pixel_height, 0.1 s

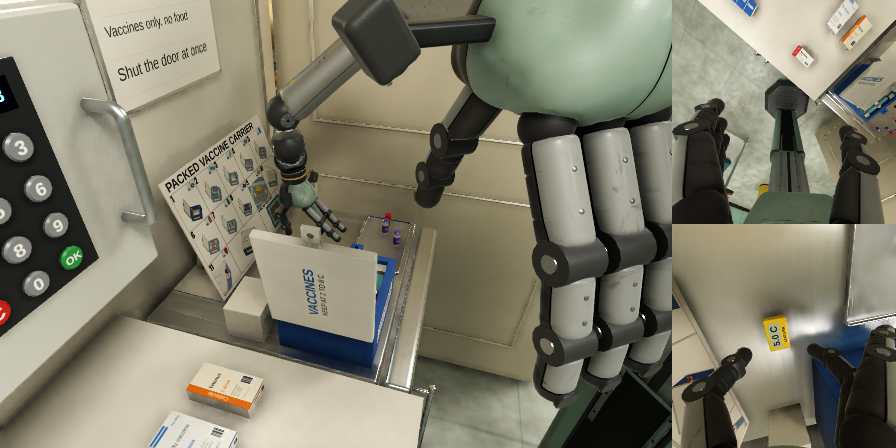R -77 593 824, 12 99 -6, 92 -13 -37, 64, tips 0 -47 145, 23 98 133, 0 35 147, -23 101 131. L 90 139 177, 0 100 0, -31 0 95, 126, tips 0 76 145, 23 -74 147, 0 -74 147, -23 -74 147. Base. Camera 665, 0 57 82, 100 -1 0

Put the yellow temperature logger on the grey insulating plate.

R304238050501492500488t500509500i500504496m500496500r500502498 L493249526 B500500500
